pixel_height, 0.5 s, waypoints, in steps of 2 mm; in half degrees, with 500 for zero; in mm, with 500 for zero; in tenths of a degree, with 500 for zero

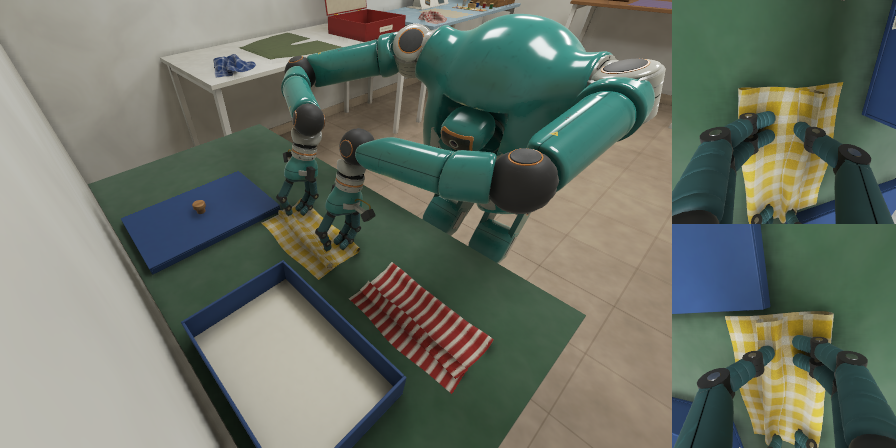R -118 550 693, -21 96 -17, 75 27 60, 19, tips 0 -19 145, 12 17 146, -12 17 147. L -15 549 562, -22 96 -17, -76 -27 -59, 20, tips 0 19 145, 12 -17 146, -12 -17 146. Base. Camera 1375, -1 66 75, 100 2 0

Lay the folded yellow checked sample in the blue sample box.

R304193430520500475501t500500500i500500500m500502500 L344224431519500474502t500500500i500499500m500499500 B500500500
